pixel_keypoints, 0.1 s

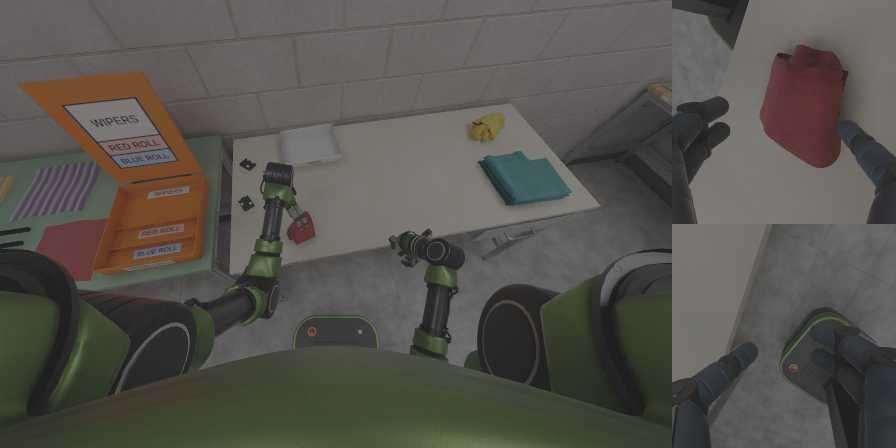R 230 106 808, -2 34 94, 65 72 -25, 43, tips 0 -30 145, 12 29 147, -12 29 147. L -151 -15 862, 25 72 65, -55 -45 71, 89, tips 0 54 146, 12 -52 147, -12 -53 147. Base. Head 0 62. Camera 1645, 0 -47 -88

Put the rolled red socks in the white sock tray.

R573530500557535498568550502t500500500i500499500m500499499 L452461476455482490469508498t500500500i500500500m500499501 B500500500
